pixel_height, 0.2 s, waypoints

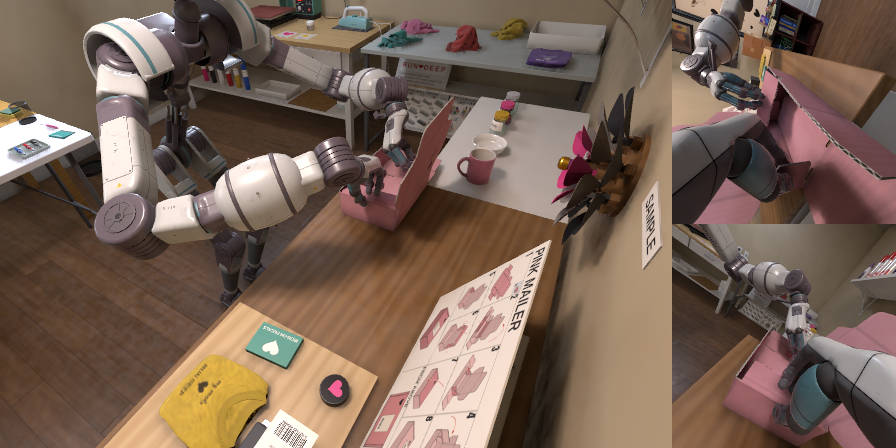R 51 608 789, 13 98 14, 54 -19 82, 26, tips 21 36 152, 29 81 154, 6 84 153. L 204 638 963, 58 74 -34, 51 0 86, 1, tips 21 -45 153, 30 -65 155, 6 -66 155. Base. Camera 698, -4 67 74, 100 6 0

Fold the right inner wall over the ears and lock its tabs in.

R366194089500500500485t501505499i500496499m500501501 L410167056500500500499t502482493i499513494m500506496 B500500500
